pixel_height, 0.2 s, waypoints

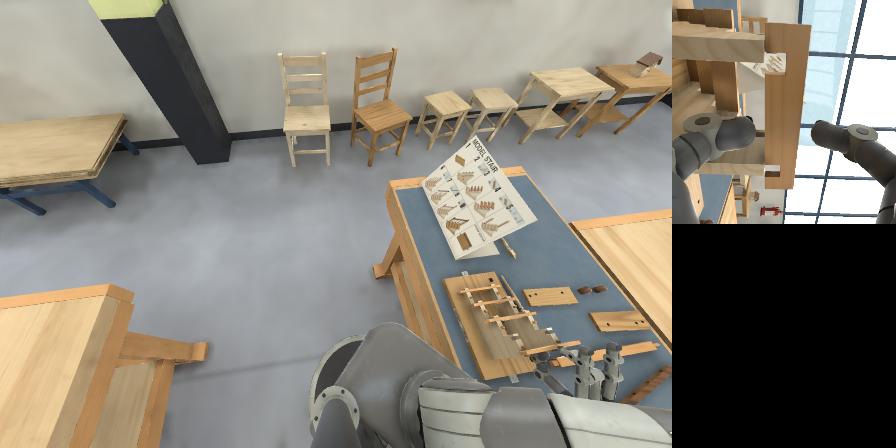R 553 674 48, -16 -1 99, 0 -100 -1, 42, tips 0 -34 158, 30 121 160, 0 32 161, -30 124 158. Base. Camera 868, 0 84 54, 100 0 0

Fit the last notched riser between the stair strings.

R553353193500500500499t500500500i500505496m500500500r500501499 B500500500
